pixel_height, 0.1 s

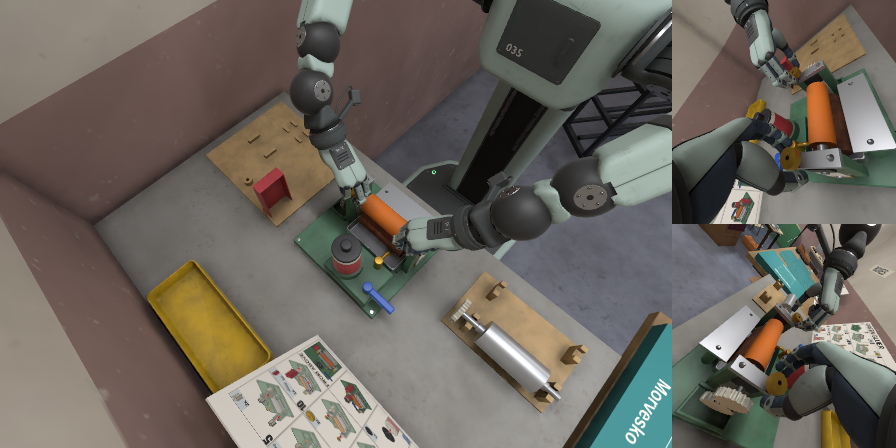R 4 566 343, -1 100 0, 54 1 -84, 35, tips 13 15 104, 20 63 105, 5 63 105, -9 34 55. L 125 565 221, 0 100 0, 99 0 -15, 35, tips 13 -15 105, 20 -64 105, 6 -63 105, -9 -34 55. Base. Camera 715, -4 90 43, 100 5 0

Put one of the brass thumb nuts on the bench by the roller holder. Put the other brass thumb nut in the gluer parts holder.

R350188151499555500501t500500500i500500500m500500500r500500500 L418244150500556500499t500500500m500500500r500500500 B500500500
